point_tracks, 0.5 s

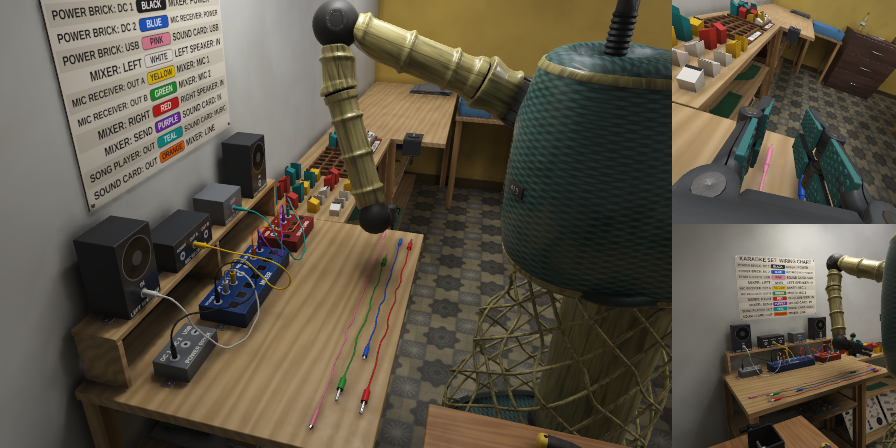R 149 -36 1506, 21 -8 97, 97 12 -20, 34. Base. Camera 762, 2 -89 -46
0: (379.3, 213.6, 1.389)
1: (375.3, 210.1, 1.511)
2: (392.9, 212.1, 1.500)
base: (0.000, 0.000, 0.000)

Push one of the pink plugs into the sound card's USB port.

0: (380.2, 221.7, 1.409)
1: (376.6, 217.4, 1.531)
2: (393.9, 219.4, 1.520)
